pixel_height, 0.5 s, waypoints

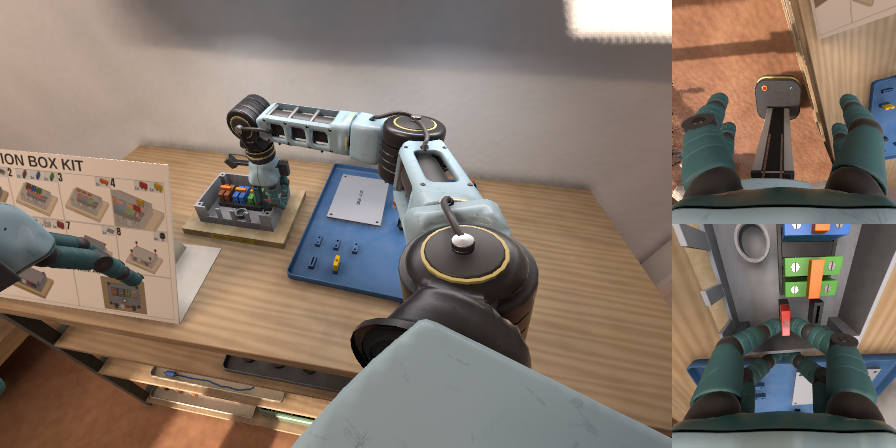R -146 477 550, 6 100 6, 20 -7 98, 5, tips 18 -9 130, 19 13 130, -19 6 131, -19 -7 131. L -279 278 145, 0 100 0, 51 0 86, 112, tips 19 66 131, 19 -66 131, -19 -66 131, -19 66 131. Base. Head -59 45. Camera 543, 0 71 70, 100 0 0

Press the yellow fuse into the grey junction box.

R275201066500500500505t500496500i500501500m500509500r500493500 L058314266500500500500 B500500500
